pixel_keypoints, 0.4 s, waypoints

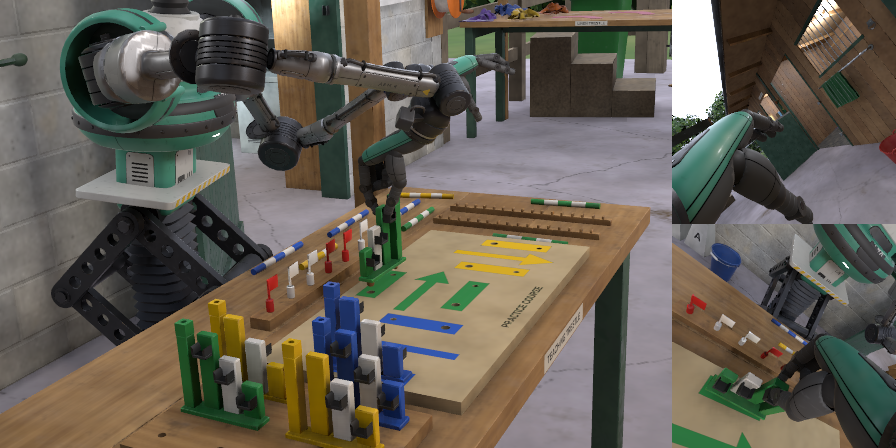R 75 -26 1431, 3 95 32, -85 -15 51, 0, tips 17 37 124, 17 57 125, 6 45 63, -10 43 56, -22 41 51. L 331 -276 1886, 76 50 42, -56 83 2, 96, tips 15 12 123, 21 -106 124, 4 -106 125, -13 -107 122, -28 -104 102. Base. Camera 1345, -6 -95 -30

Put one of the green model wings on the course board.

R544373502550482502539480501t505529486i504473486m500500500r500500500l500500500 L615255500639338500670270500i500500500m500500500 B500500500
